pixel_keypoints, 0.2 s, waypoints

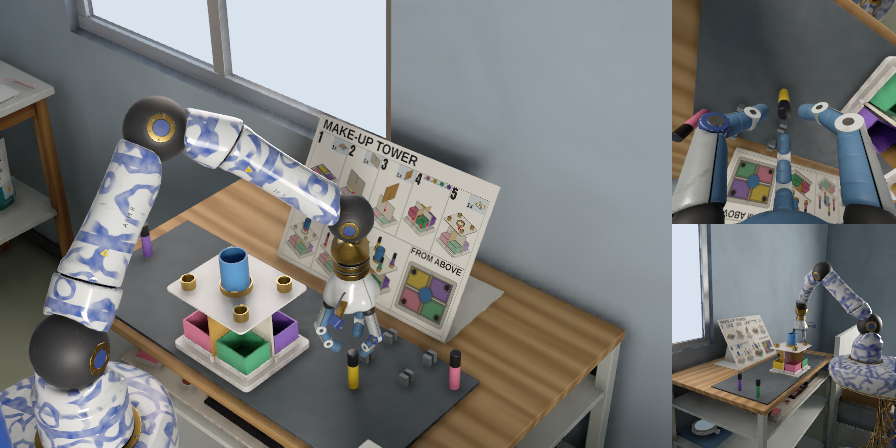R 28 196 1818, 2 82 58, -68 -41 60, 39, tips 0 -28 147, 24 14 147, -24 14 146. Base. Camera 2119, -3 -82 -58

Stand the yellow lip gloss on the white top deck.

R514590500527685501504662500t500503500i498499500m502499500 B500500500
